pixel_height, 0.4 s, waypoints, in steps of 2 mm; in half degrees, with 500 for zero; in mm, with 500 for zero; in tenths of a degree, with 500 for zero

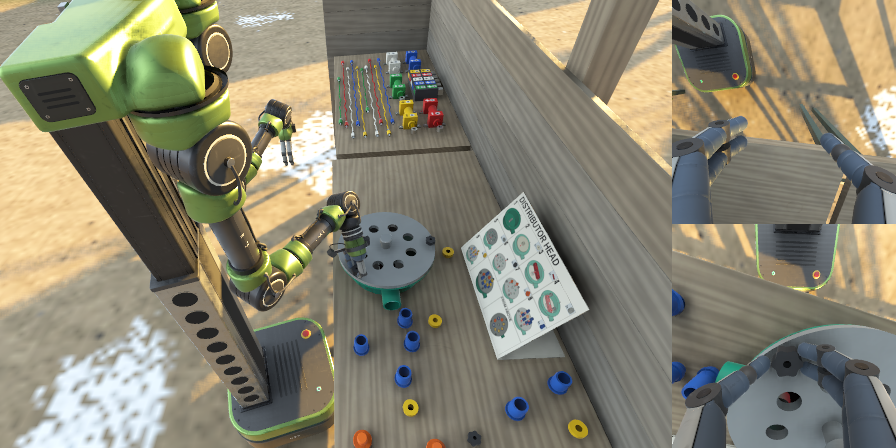R -2 945 706, 1 100 1, -38 0 93, 30, tips 0 -23 144, 12 23 146, -12 25 147. L -247 851 1216, 0 100 0, -5 0 100, 79, tips 0 49 145, 12 -47 147, -12 -48 147. Base. Camera 1888, -5 72 69, 100 7 0

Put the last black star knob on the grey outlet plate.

R367276488500500500541t500479501i500521500m500519500 L289154519500500500499t500499500i500500500m500500500 B501500500
